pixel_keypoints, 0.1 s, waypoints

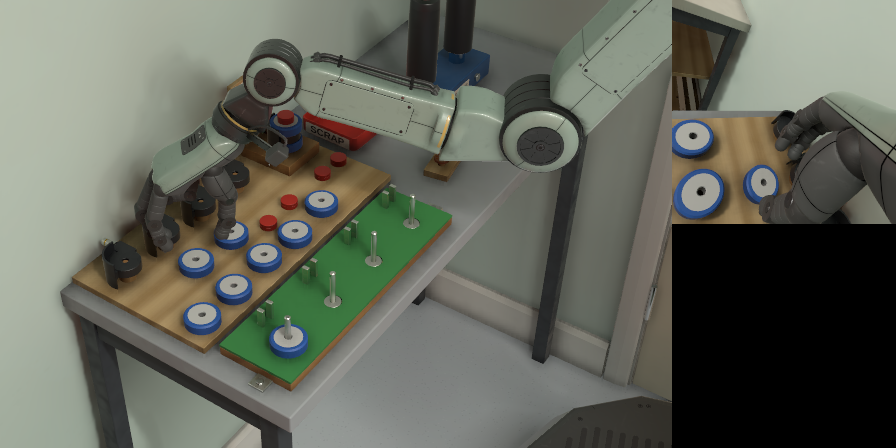R -196 11 1531, 0 77 64, -98 12 -14, 57, tips 19 18 148, 31 94 150, 9 94 150, -13 48 79. Base. Camera 1071, 0 -77 -64

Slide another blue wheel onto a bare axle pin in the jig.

R351420506388518506329528506t500500500i500500500m500500500r500500500 B500500500
